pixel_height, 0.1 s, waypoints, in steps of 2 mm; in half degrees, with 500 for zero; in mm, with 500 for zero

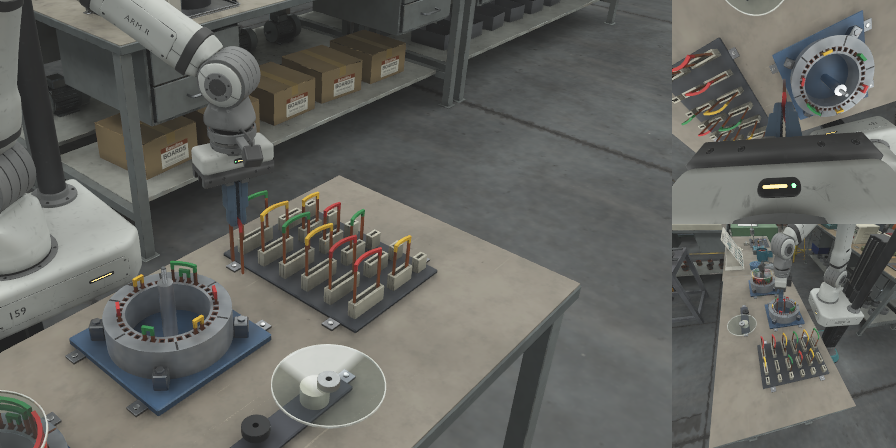R -134 609 975, 0 100 0, -86 0 -50, 4. Camera 1675, 2 54 84, 100 -3 0

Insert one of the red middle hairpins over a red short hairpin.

R221224528500517500496
